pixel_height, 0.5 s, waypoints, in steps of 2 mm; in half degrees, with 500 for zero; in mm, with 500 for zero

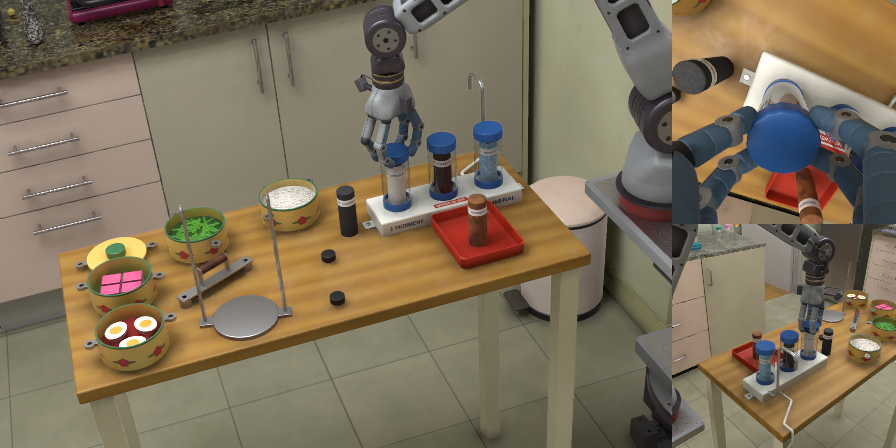R 15 1000 1704, 0 100 0, 74 0 67, 38, tips 20 -27 145, 18 27 146, -18 26 146, -18 -27 146. Camera 2006, -5 56 83, 100 10 0

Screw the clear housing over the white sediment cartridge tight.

R393151504500558500485t498519494i501471490m501472490r501528490
